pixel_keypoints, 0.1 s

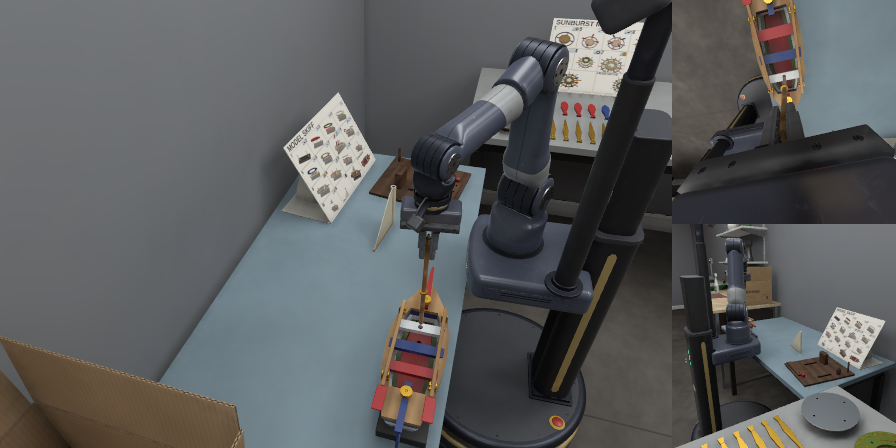R 184 57 989, 5 78 63, -98 -9 19, 9. Base. Camera 1788, -4 -77 -64

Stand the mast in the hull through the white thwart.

R594472503594543503584542501 B500500500
